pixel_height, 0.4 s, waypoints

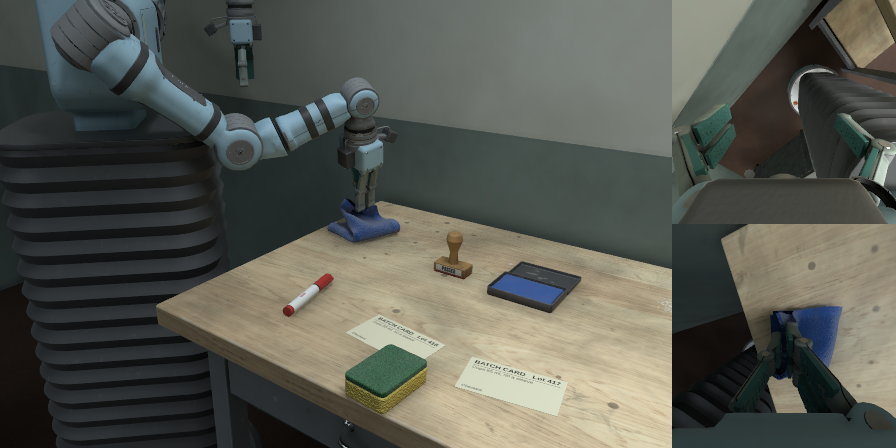R 50 415 1204, 4 96 28, 57 21 -79, 4. L -225 216 1508, 0 100 0, 11 0 -99, 120. Camera 482, 0 36 93, 100 1 0

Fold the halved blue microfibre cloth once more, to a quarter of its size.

R355206046507499505514 L244082266
